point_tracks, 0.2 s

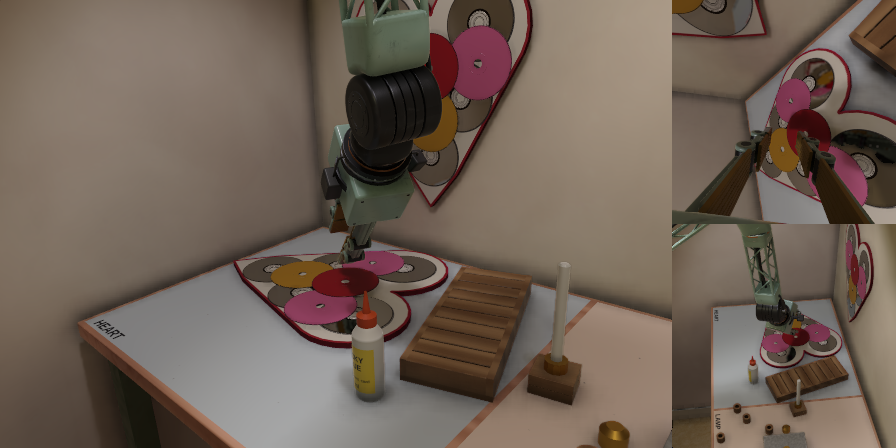R 15 25 890, -15 47 87, 25 87 -43, 49. Camera 411, -6 -94 -32
0: (356.6, 202.0, 0.786)
1: (338.8, 220.0, 0.905)
2: (349.0, 255.5, 0.875)

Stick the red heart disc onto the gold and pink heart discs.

0: (359.2, 169.9, 0.752)
1: (338.6, 187.6, 0.876)
2: (352.5, 235.0, 0.837)
